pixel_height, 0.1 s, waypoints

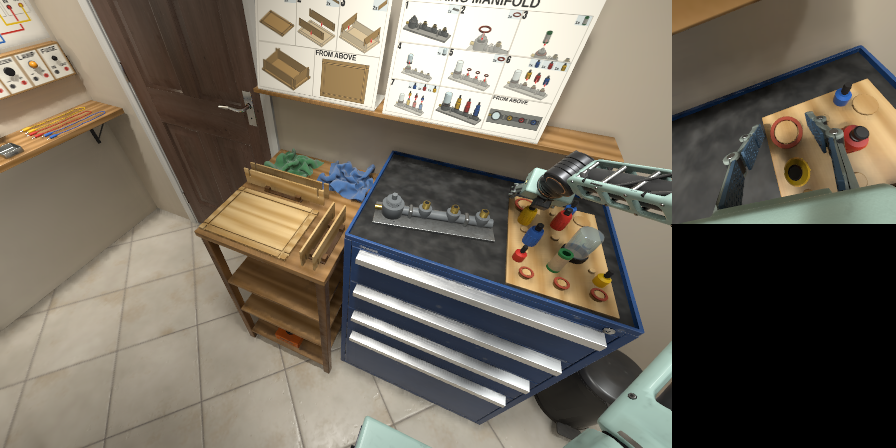R 559 558 636, 34 74 59, 87 0 -50, 74. Base. Camera 608, 0 72 69, 100 0 0

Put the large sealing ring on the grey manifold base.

R529198046500499500500 B500501500
